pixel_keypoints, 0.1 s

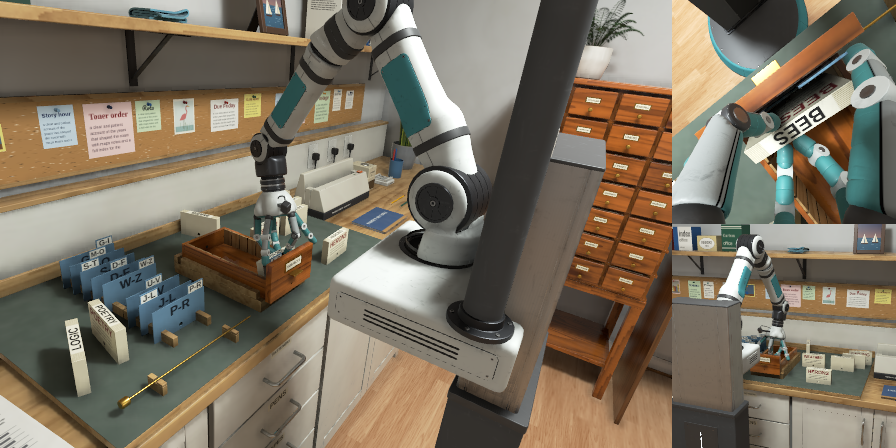R -138 65 1048, 9 98 18, -85 -2 53, 22, tips 0 -20 145, 89 -29 145, 10 16 145, -10 16 145, -99 -32 141. Base. Camera 1410, 10 -92 -39

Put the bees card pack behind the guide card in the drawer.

R438457494451529492436528496t500500499i500500500m502500499r499501500l501500501 B500500500
